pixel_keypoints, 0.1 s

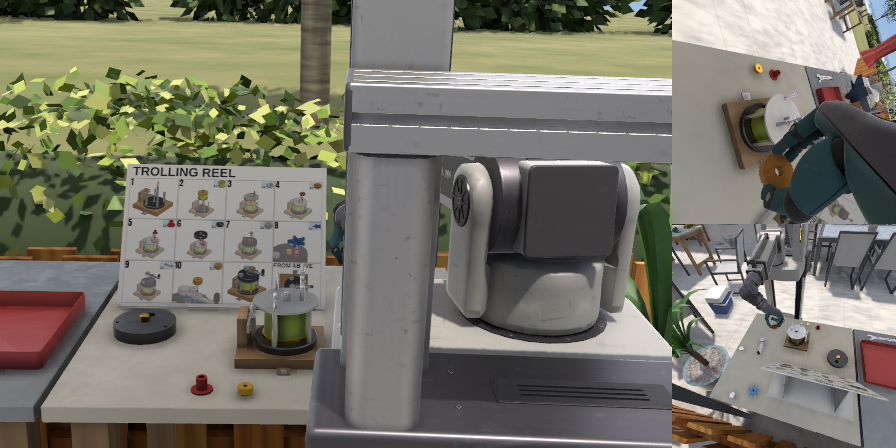R 32 61 1371, -13 81 57, -85 21 -48, 33, tips 15 19 122, 24 66 123, 6 68 123, -8 29 64, -17 31 56. Base. Camera 621, 3 -96 -29

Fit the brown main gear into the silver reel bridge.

R502448492501533484486542485t502517496i499492498m500494498r500500499l500500501 B500500500
